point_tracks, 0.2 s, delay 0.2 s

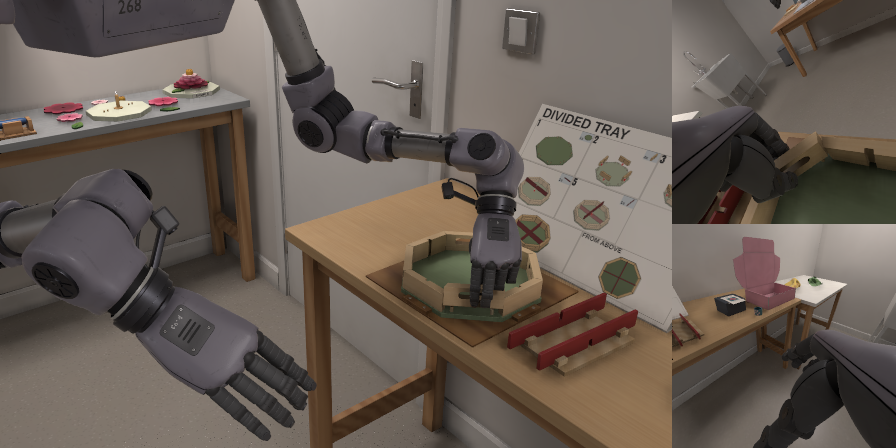R -83 156 669, 29 59 75, 83 24 -51, 96, tips 15 -12 123, 26 105 124, 5 106 125, -16 106 122, -40 102 103. L 236 120 1042, -1 91 42, 18 -41 89, 8, tips 15 -33 124, 21 -57 126, 5 -56 125, -12 -43 56, -28 -40 51. Base. Camera 610, -1 -90 -43
0: (206.1, 315.5, 0.579)
1: (216.7, 351.2, 0.698)
2: (300.0, 390.5, 0.639)
3: (0.015, -0.012, 0.123)
4: (0.026, 0.105, 0.124)
5: (0.005, 0.106, 0.125)
6: (-0.016, 0.106, 0.122)
7: (-0.040, 0.102, 0.103)
10: (485.5, 230.1, 0.992)
11: (477.4, 291.3, 1.055)
12: (477.8, 300.1, 1.030)
13: (0.015, -0.033, 0.124)
14: (0.021, -0.057, 0.126)
15: (0.005, -0.056, 0.125)
16: (-0.012, -0.043, 0.056)
17: (-0.028, -0.040, 0.051)
base: (0.000, 0.000, 0.000)

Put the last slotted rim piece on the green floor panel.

10: (484.9, 236.1, 0.997)
11: (476.9, 297.9, 1.057)
12: (477.1, 304.2, 1.039)
13: (0.018, -0.057, 0.115)
14: (0.020, -0.043, 0.120)
15: (0.005, -0.046, 0.119)
17: (-0.028, -0.041, 0.050)
